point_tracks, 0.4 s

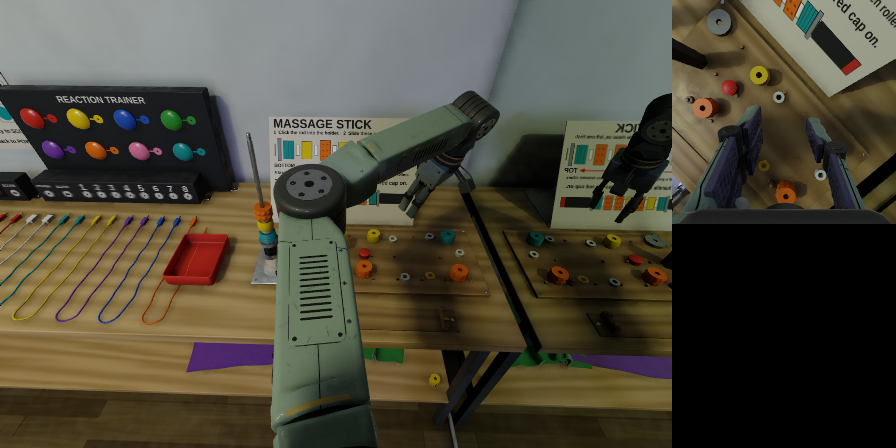R 193 -52 773, -23 59 78, 71 -44 54, 47. Base. Head 11 42. Camera 623, 0 -75 -67
0: (438.2, 165.7, 0.680)
1: (406.5, 207.4, 0.755)
2: (422.4, 196.2, 0.791)
base: (0.000, 0.000, 0.000)
head: (0.201, 0.728)

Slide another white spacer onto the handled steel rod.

0: (456.9, 179.0, 0.742)
1: (427.8, 218.7, 0.812)
2: (439.4, 206.8, 0.852)
head: (0.199, 0.728)
